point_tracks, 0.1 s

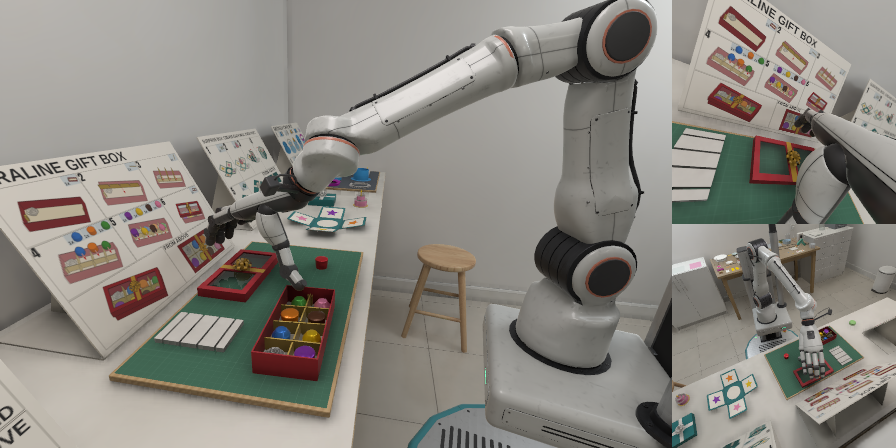R -164 89 645, -15 94 31, -81 -29 51, 136, tips 21 -53 149, 30 184 147, 5 185 148, -18 186 143, -44 180 115. Base. Camera 358, 3 -94 -33
0: (254.9, 209.9, 0.608)
1: (279.7, 284.3, 0.606)
2: (224.4, 255.2, 0.685)
3: (0.021, -0.053, 0.149)
4: (0.030, 0.184, 0.147)
5: (0.005, 0.185, 0.148)
6: (-0.018, 0.186, 0.143)
7: (-0.044, 0.180, 0.115)
base: (0.000, 0.000, 0.000)

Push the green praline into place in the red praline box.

0: (254.9, 210.8, 0.610)
1: (279.7, 285.1, 0.607)
2: (224.5, 255.8, 0.686)
